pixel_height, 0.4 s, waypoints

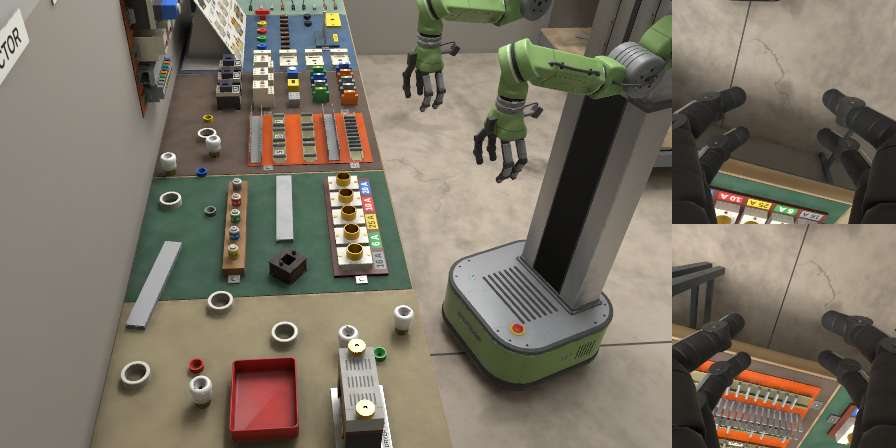R 240 812 1482, 0 100 0, 41 0 -91, 60, tips 18 -38 147, 18 38 147, -18 38 147, -18 -38 147. L 377 812 1178, 1 100 0, 41 0 -91, 59, tips 18 38 147, 18 -38 146, -18 -38 146, -18 38 146. Base. Camera 927, 1 64 77, 100 -2 0

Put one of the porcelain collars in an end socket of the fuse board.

R421098115500500500501t500501501i500500500m500500500r500500500 L495165115500500500501t500500500i500499500m500499500r500501500 B581554467
